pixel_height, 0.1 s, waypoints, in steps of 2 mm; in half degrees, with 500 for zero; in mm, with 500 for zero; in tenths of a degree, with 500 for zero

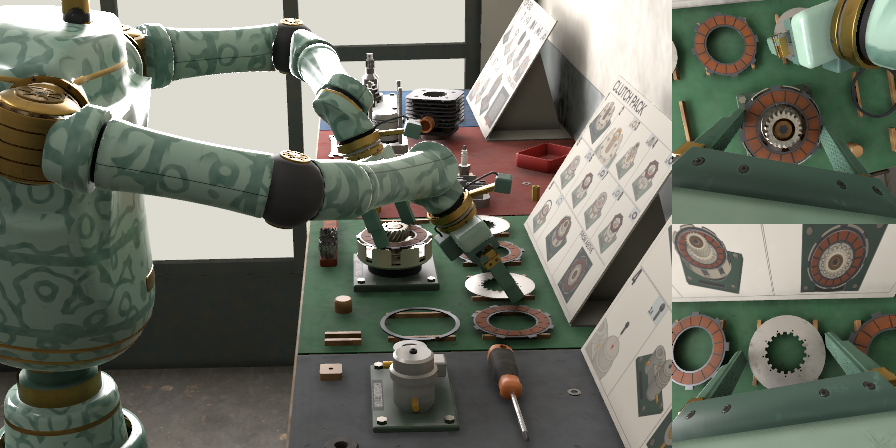R 227 631 1562, 53 84 12, 22 0 -97, 110. L 74 571 1632, 35 92 -15, -39 0 -92, 105. Base. Camera 1499, -1 33 95, 100 3 0

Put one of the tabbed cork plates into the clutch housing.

R498277435500499500500 L394226465500501500487 B500500500
